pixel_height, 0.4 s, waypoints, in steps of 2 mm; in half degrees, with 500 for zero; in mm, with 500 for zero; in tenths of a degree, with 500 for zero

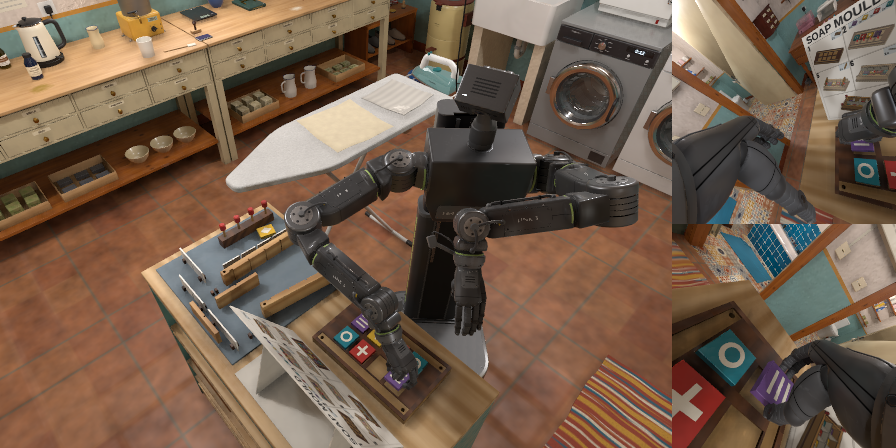R 133 1046 541, -15 98 -14, 70 0 -72, 41, tips 12 12 105, 20 65 105, 5 65 105, -8 36 47, -18 35 43. L 251 843 586, 0 100 0, 6 0 100, 81, tips 13 10 103, 18 -89 104, 3 -90 105, -11 -90 102, -24 -88 86. Base. Camera 1936, -1 70 72, 100 2 0

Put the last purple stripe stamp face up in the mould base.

R398376441499499500486t502523495i499488498m499488497r500499501l500500500 L456311546 B500500500
